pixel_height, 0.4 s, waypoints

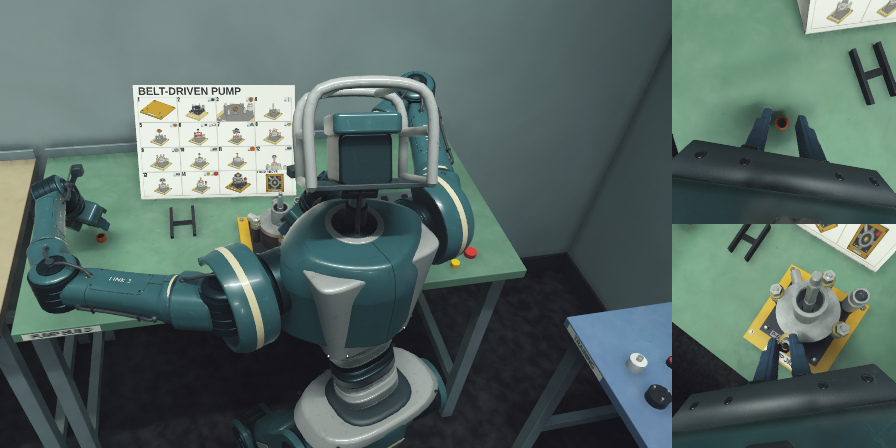R -47 962 1018, -45 85 29, 54 -1 84, 16. L -514 1026 1064, 15 86 48, 96 0 -30, 34. Base. Camera 1082, 5 68 73, 100 -7 0

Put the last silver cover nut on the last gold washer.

R285225119500500500492 L096222056500500500500 B500500500
